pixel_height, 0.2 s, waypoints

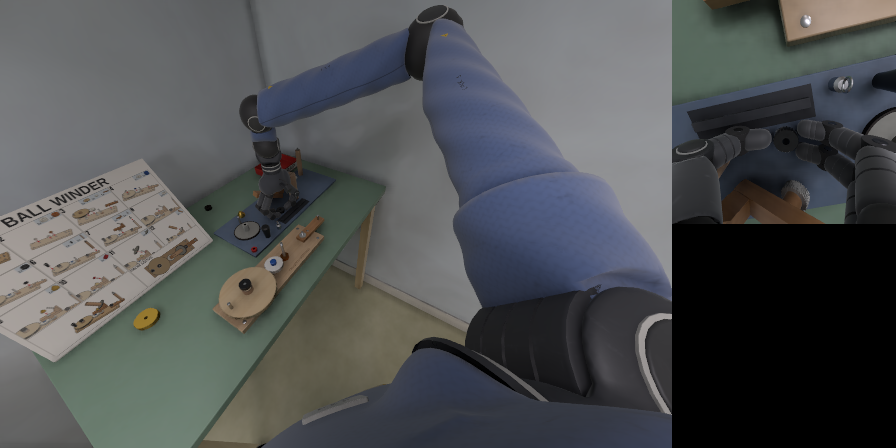R -206 564 634, 0 100 0, -73 0 -69, 29, tips 0 -26 158, 15 24 160, -15 25 160. Base. Camera 576, 0 70 71, 100 0 0

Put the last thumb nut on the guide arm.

R280211013500500500491t500504500i500496500m500495499 B500500500
